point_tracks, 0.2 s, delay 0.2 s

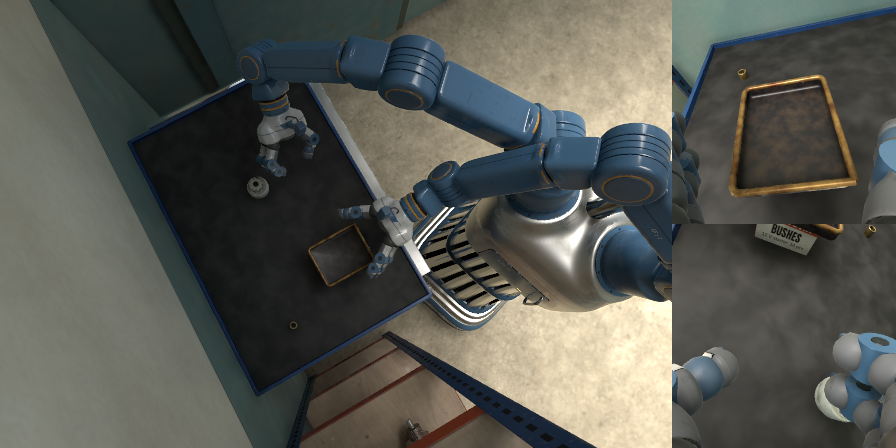R -96 -141 1021, 23 81 55, -80 48 -37, 55, tips 0 -39 111, 15 38 112, -15 38 112. L 54 35 984, -79 52 32, -45 -85 26, 115, tips 0 72 116, 15 -71 117, -15 -71 117. Camera 1087, 1 -16 -99
0: (274.9, 107.8, 0.955)
1: (305.2, 151.9, 1.034)
2: (277.1, 166.3, 1.007)
3: (0.000, -0.039, 0.111)
4: (0.015, 0.038, 0.112)
5: (-0.015, 0.038, 0.112)
10: (407.9, 209.5, 0.947)
11: (345.8, 212.7, 1.002)
12: (375.5, 267.1, 0.967)
13: (0.000, 0.072, 0.116)
14: (0.015, -0.071, 0.117)
15: (-0.015, -0.071, 0.117)

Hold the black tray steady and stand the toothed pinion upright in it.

0: (257.9, 110.6, 0.955)
1: (284.9, 157.8, 1.034)
2: (253.8, 168.4, 1.007)
10: (407.9, 209.4, 0.947)
11: (345.9, 212.6, 1.002)
12: (375.5, 267.0, 0.967)
